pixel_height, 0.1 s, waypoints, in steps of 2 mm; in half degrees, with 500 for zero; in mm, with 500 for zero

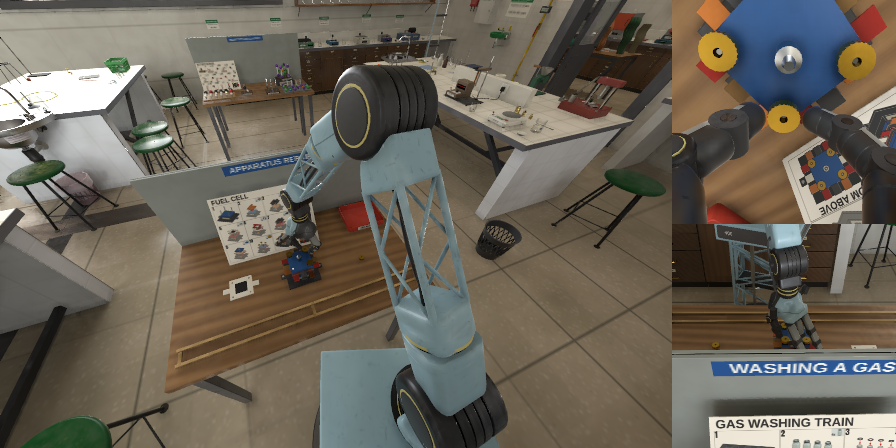R -130 750 572, 0 100 0, -92 0 40, 29, tips 0 -27 176, 30 115 166, 0 25 178, -30 110 169. Camera 1643, 0 73 69, 100 0 0

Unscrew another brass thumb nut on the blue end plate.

R304247446500573500499t500502500i500510491m500498500r500515488
